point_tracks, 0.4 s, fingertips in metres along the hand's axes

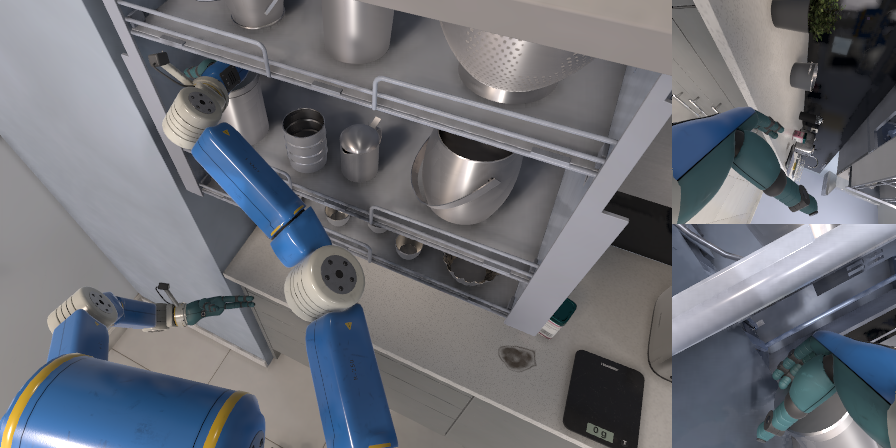R -224 -312 870, -46 -47 76, 85 -48 22, 49, tips 8 -12 122, 21 54 125, 5 50 126. L -269 212 1227, 80 -11 -59, -59 4 -80, 96, tips 15 13 123, 22 -106 124, 4 -107 125. Base. Camera 1264, -4 -57 -82
0: (234.2, 69.4, 0.779)
1: (198.2, 62.9, 0.862)
2: (231.6, 48.0, 0.877)
3 thumb: (0.008, -0.012, 0.122)
4 index: (0.021, 0.054, 0.125)
5 middle: (0.005, 0.050, 0.126)
10: (203.7, 303.9, 1.298)
11: (214.9, 307.7, 1.180)
12: (248.9, 299.8, 1.273)
13 thumb: (0.015, 0.013, 0.123)
14 index: (0.022, -0.106, 0.124)
15 middle: (0.004, -0.107, 0.125)
base: (0.000, 0.000, 0.000)

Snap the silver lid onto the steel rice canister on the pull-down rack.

0: (232.6, 70.4, 0.782)
1: (195.7, 64.8, 0.865)
2: (231.3, 48.9, 0.881)
3 thumb: (0.008, -0.011, 0.123)
5 middle: (0.003, 0.061, 0.125)
10: (203.5, 303.9, 1.299)
11: (214.5, 307.6, 1.181)
12: (248.6, 299.6, 1.274)
13 thumb: (0.016, 0.013, 0.123)
14 index: (0.021, -0.106, 0.124)
